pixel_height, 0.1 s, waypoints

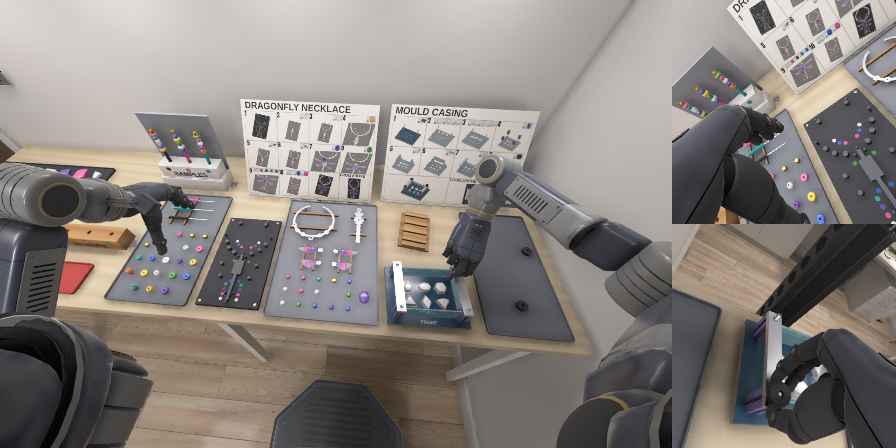R 310 580 314, 0 100 0, -42 0 -91, 19, tips 15 30 124, 24 64 126, 6 64 126, -10 40 65, -21 39 58. L -333 434 328, 0 100 0, -9 0 -100, 96, tips 15 12 123, 21 -106 124, 4 -106 125, -13 -107 122, -28 -104 102. Base. Camera 664, 0 80 61, 100 0 0

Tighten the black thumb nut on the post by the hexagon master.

R459264083500500500484t501510497i499493498m500493498r500500498l501500498 L175224230 B500500500
